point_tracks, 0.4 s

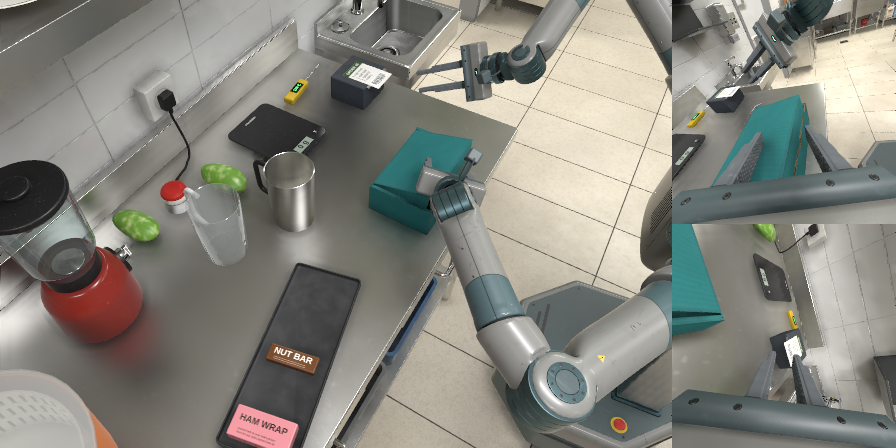R 222 -362 1320, -77 -2 64, -18 -95 -25, 31. L 247 -122 1168, 14 -35 93, 96 29 -4, 76. Base. Camera 968, -1 -61 -79
0: (467.1, 72.4, 1.243)
1: (424.3, 90.1, 1.326)
2: (421.6, 69.7, 1.314)
10: (448.6, 183.4, 1.057)
11: (466.2, 174.7, 1.166)
12: (424.7, 162.3, 1.170)
base: (0.000, 0.000, 0.000)

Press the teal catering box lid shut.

0: (444.0, 65.6, 1.286)
1: (408.3, 84.4, 1.381)
2: (401.3, 66.6, 1.360)
10: (444.2, 186.1, 1.072)
11: (466.8, 179.1, 1.176)
12: (424.3, 171.3, 1.192)
